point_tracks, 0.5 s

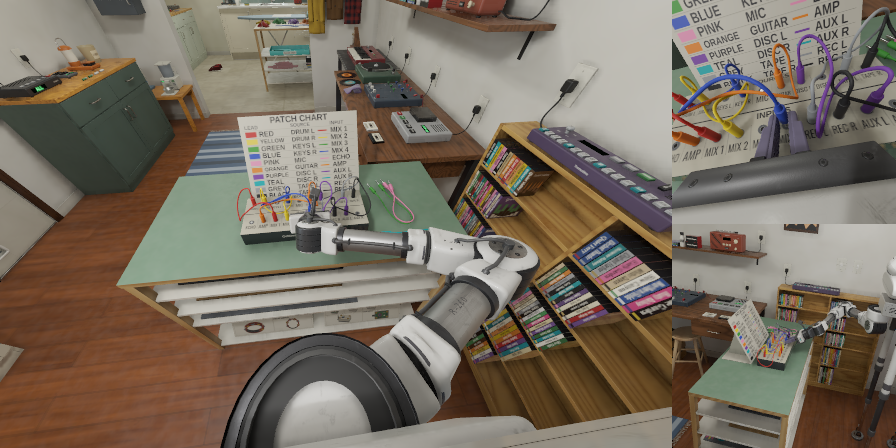R -81 -33 717, -11 -27 96, 99 -10 8, 13. Base. Camera 1358, 0 -67 -75
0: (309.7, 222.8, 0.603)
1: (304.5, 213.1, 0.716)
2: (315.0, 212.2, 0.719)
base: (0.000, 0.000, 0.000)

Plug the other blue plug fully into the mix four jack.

0: (310.1, 225.2, 0.612)
1: (303.6, 217.0, 0.727)
2: (316.8, 215.8, 0.730)
